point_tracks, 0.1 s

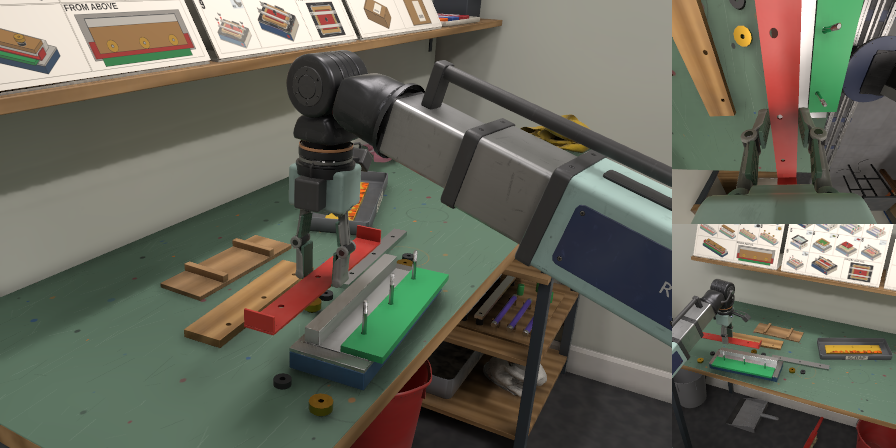R -17 56 826, -4 93 36, 90 19 -40, 37. Base. Camera 469, 3 -93 -36
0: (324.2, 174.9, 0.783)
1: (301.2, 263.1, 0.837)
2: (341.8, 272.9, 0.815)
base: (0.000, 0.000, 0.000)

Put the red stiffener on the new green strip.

0: (372.4, 169.4, 0.815)
1: (350.9, 255.4, 0.867)
2: (384.9, 263.0, 0.848)
